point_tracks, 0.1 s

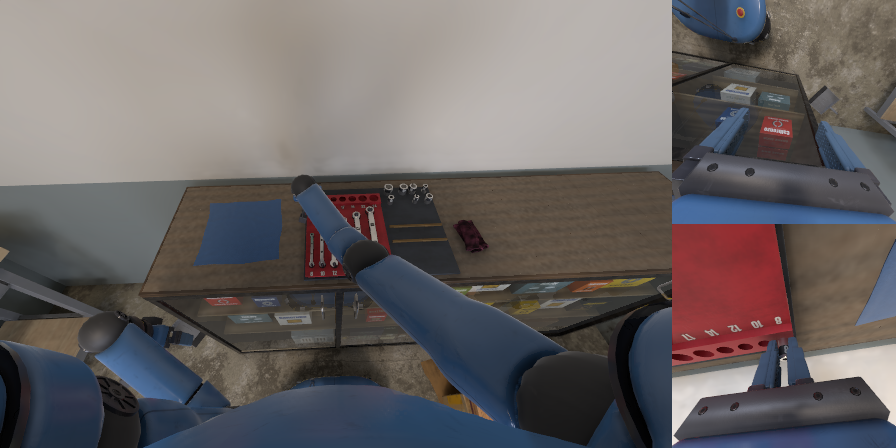R -98 -99 944, -2 3 100, -100 3 -2, 15. L -460 325 682, -1 50 86, -100 3 -3, 94. Base. Camera 1743, 0 -60 -80
0: (306.4, 192.2, 0.824)
1: (313.9, 197.0, 0.944)
2: (304.9, 197.3, 0.944)
10: (139.3, 335.6, 0.578)
11: (147.8, 341.1, 0.680)
12: (189.7, 339.2, 0.684)
base: (0.000, 0.000, 0.000)

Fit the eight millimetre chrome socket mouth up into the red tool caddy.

0: (306.8, 192.4, 0.827)
1: (312.3, 197.6, 0.947)
2: (307.1, 197.8, 0.947)
